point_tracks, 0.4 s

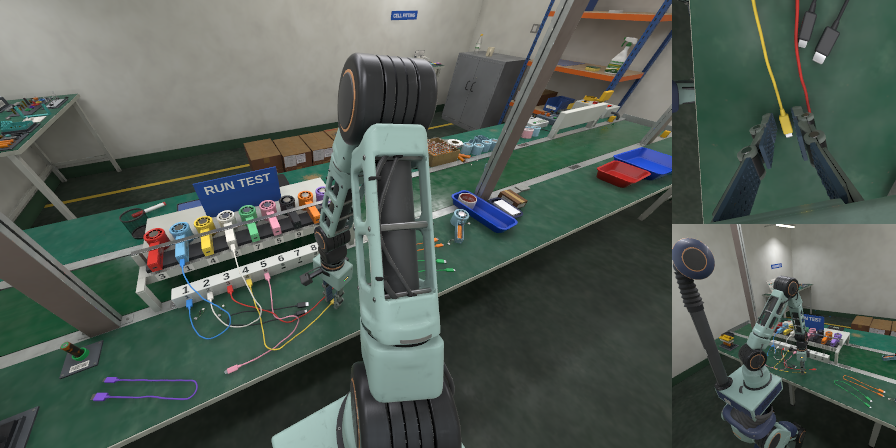R -9 234 777, 0 74 67, -74 -45 50, 24. Base. Camera 717, 0 -74 -67
0: (331.8, 274.9, 0.696)
1: (337.4, 302.4, 0.766)
2: (327.0, 294.0, 0.788)
base: (0.000, 0.000, 0.000)

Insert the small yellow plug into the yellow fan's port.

0: (331.8, 274.8, 0.696)
1: (334.6, 300.1, 0.771)
2: (329.7, 296.0, 0.782)
